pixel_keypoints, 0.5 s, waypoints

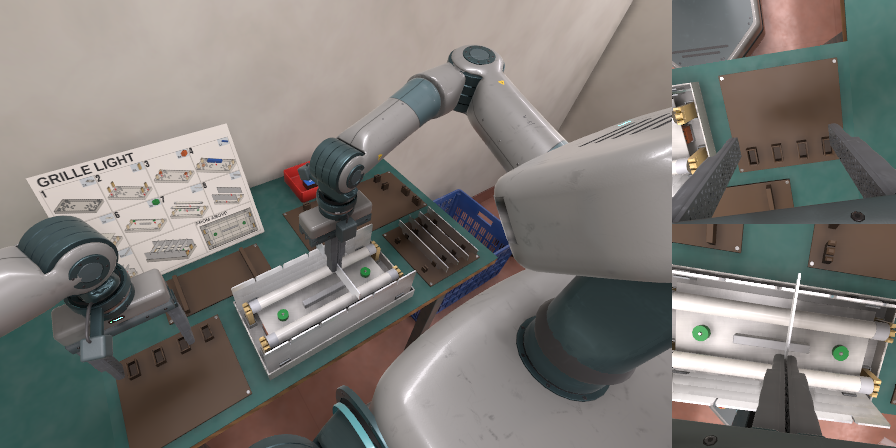R -4 84 733, -3 68 73, 85 -38 38, 1. L -298 210 567, -3 68 73, -85 37 -38, 100. Base. Camera 734, 3 -68 -73

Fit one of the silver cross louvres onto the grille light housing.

R440545434442602443448597441 L288636500279718500355662500 B500500500
